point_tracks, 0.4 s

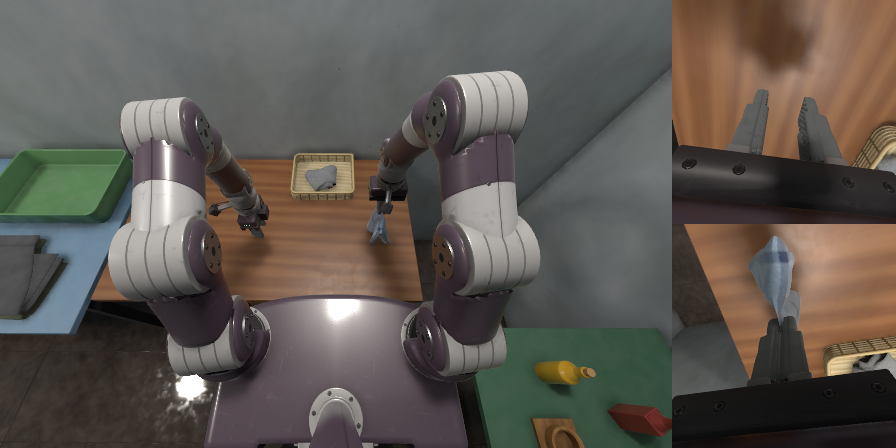R 135 -45 771, 0 50 87, -100 0 0, 3. L -238 14 816, 0 50 87, 1 -87 50, 32. Base. Head 0 60. Camera 1639, 0 -49 -87
0: (388.1, 181.8, 0.667)
1: (384.6, 207.7, 0.771)
2: (377.0, 207.7, 0.771)
10: (247.8, 206.5, 0.712)
11: (260.1, 220.4, 0.829)
12: (257.5, 235.1, 0.803)
base: (0.000, 0.000, 0.000)
head: (0.000, 1.051)

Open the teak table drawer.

0: (388.5, 181.1, 0.666)
1: (384.7, 206.9, 0.770)
2: (377.9, 206.9, 0.770)
10: (247.7, 206.5, 0.712)
11: (260.1, 220.5, 0.829)
12: (257.5, 235.1, 0.803)
head: (-0.001, 1.049)
